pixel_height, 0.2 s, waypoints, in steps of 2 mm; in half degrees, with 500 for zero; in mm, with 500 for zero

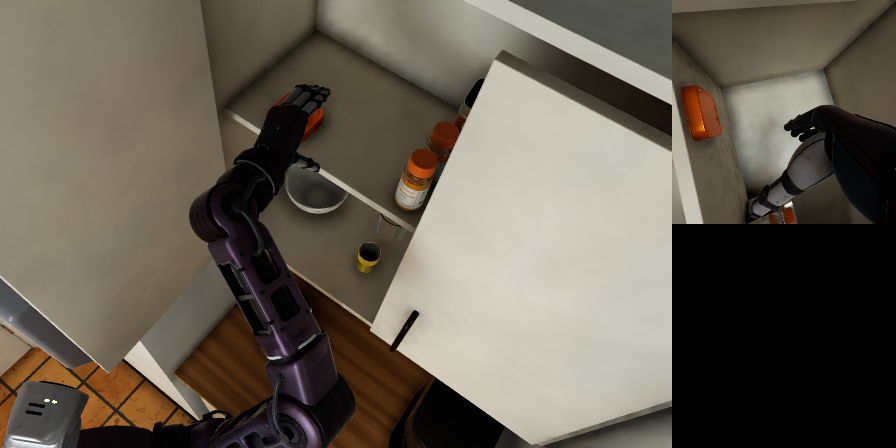R 20 546 475, 67 55 50, -8 -62 78, 81, tips 13 -10 103, 18 89 104, 3 90 105, -11 90 102, -24 88 86. Camera 2359, 8 86 51, 100 -9 0

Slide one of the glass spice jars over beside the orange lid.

R318134905495499495500r500499500
